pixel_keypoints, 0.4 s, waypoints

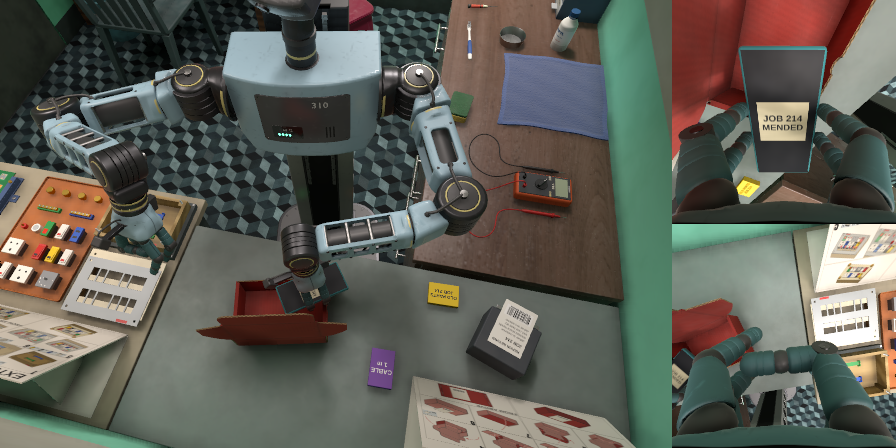R -375 66 832, -10 73 68, -93 -31 20, 0, tips 18 -30 131, 19 -21 84, -19 30 131, -19 -30 131. L -58 145 967, 4 47 88, -39 -81 44, 68, tips 18 41 131, 19 -43 131, -19 -43 131, -19 41 131. Base. Camera 1834, -3 -47 -88

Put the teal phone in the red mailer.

R298481500316551500307546500i500500500m500500500r500500500 L435597526443601520443645525t500485498i500525497m500525497r500476497 B500500500
